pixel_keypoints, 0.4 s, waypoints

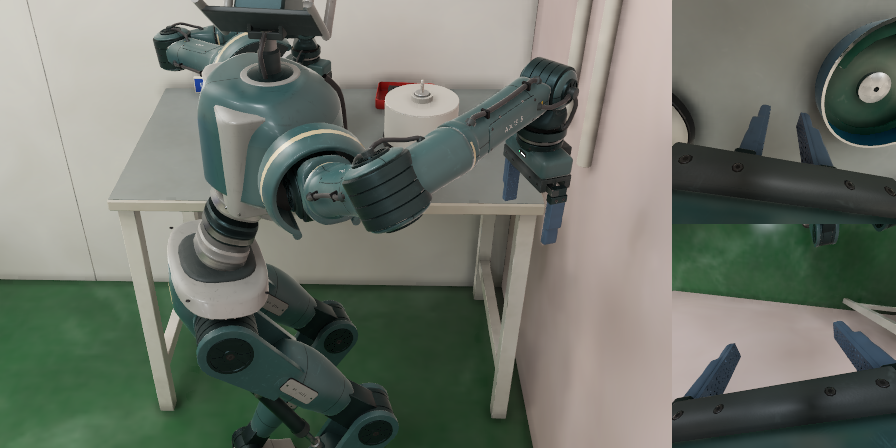R 287 -16 1171, 2 82 57, -29 -54 79, 110. L -68 -288 1923, 2 82 57, -90 -23 36, 32. Base. Camera 977, -2 -82 -57

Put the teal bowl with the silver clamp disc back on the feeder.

R701377500 L445274509438338507457343510 B500500500
